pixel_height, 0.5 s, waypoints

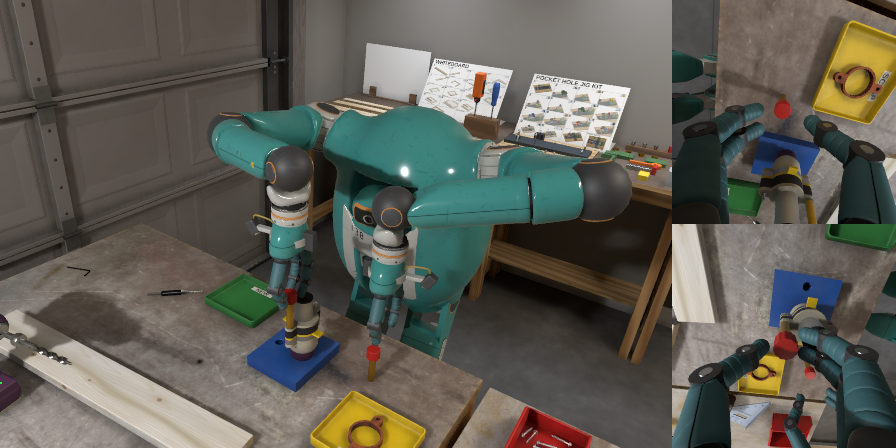R -58 535 772, 0 100 1, 40 -1 92, 30, tips 0 -24 145, 12 23 146, -12 23 147. L 107 592 762, 0 100 0, -37 0 -93, 41, tips 0 30 145, 12 -29 147, -12 -29 147. Base. Camera 721, 2 45 89, 100 -4 0

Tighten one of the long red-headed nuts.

R290293186500407500488t500506500i500494500m500493499 L381326130500500500501t500500500i500500500m500500500 B500500500
